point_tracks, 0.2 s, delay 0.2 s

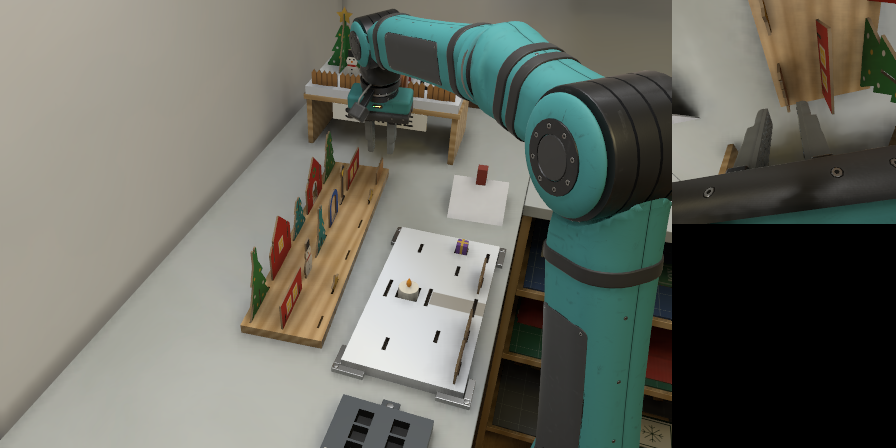R 86 -150 1176, 6 69 72, -96 -15 23, 26. Camera 1497, -1 -80 -60
0: (379.4, 91.2, 1.090)
1: (392.0, 145.7, 1.171)
2: (368.2, 142.8, 1.182)

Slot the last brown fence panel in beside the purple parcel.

0: (378.7, 98.5, 1.101)
1: (391.1, 151.9, 1.183)
2: (367.6, 148.9, 1.193)
